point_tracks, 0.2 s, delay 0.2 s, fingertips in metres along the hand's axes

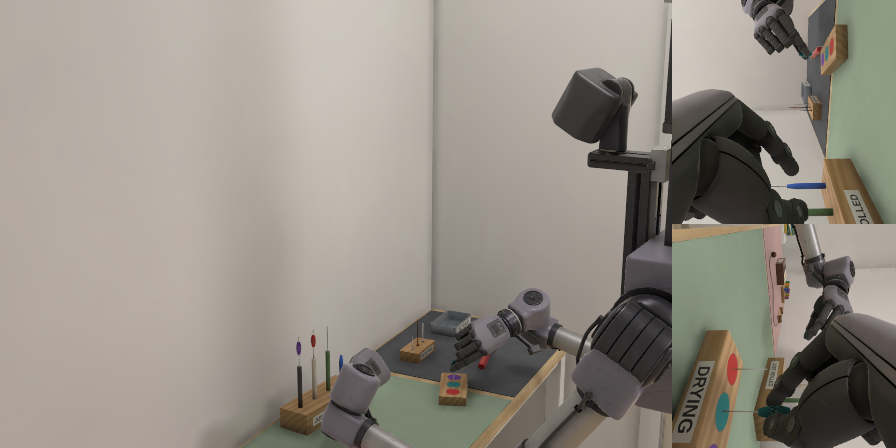R 265 310 2068, -77 56 30, -37 0 -93, 0, tips 15 36 125, 21 56 126, 5 44 67, -12 42 59, -27 39 55. L 40 325 1862, -41 36 84, -73 43 -53, 10, tips 15 -29 125, 22 -64 126, 5 -44 74, -11 -40 66, -27 -38 59. Base. Camera 882, -2 -97 -24
0: (499.1, 334.9, 2.032)
1: (455.5, 362.4, 2.078)
2: (453.2, 363.6, 2.059)
3 thumb: (0.015, 0.036, 0.125)
4 index: (0.021, 0.056, 0.126)
5 middle: (0.005, 0.044, 0.067)
6 ring: (-0.012, 0.042, 0.059)
7 little: (-0.027, 0.039, 0.055)
10: (381.9, 372.3, 1.761)
11: (349.6, 389.5, 1.854)
12: (360.3, 381.8, 1.870)
13 thumb: (0.015, -0.029, 0.125)
14 index: (0.022, -0.064, 0.126)
15 middle: (0.005, -0.044, 0.074)
16 ring: (-0.011, -0.040, 0.066)
17 little: (-0.027, -0.038, 0.059)
base: (0.000, 0.000, 0.000)

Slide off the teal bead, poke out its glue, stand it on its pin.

0: (499.0, 338.3, 2.034)
1: (455.4, 365.7, 2.080)
2: (453.2, 366.9, 2.061)
3 thumb: (0.017, 0.042, 0.123)
4 index: (0.021, 0.049, 0.124)
6 ring: (-0.011, 0.041, 0.060)
10: (381.9, 372.3, 1.761)
11: (349.5, 389.5, 1.854)
12: (360.2, 381.7, 1.870)
13 thumb: (0.014, -0.028, 0.125)
16 ring: (-0.012, -0.040, 0.065)
